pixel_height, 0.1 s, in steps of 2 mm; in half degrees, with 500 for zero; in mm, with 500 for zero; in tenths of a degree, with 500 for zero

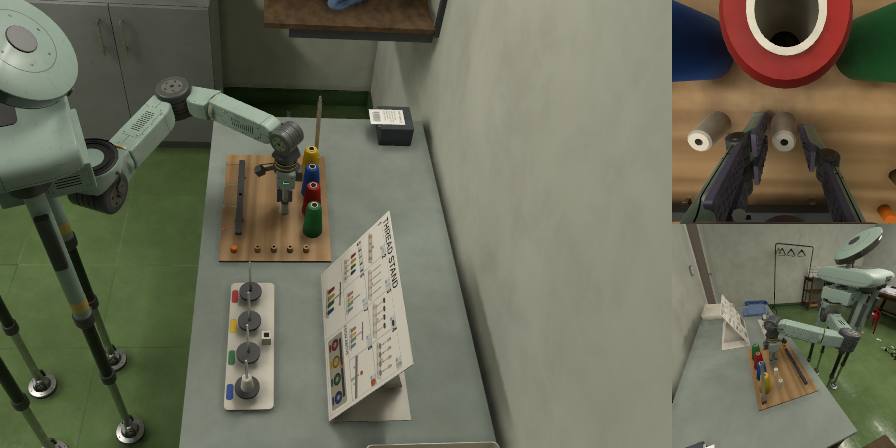R -41 1339 1268, 0 100 0, 6 0 -100, 34. Base. Camera 2187, 6 74 66, 100 -8 0

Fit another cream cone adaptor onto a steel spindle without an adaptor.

R284201424500500500482 B500500500
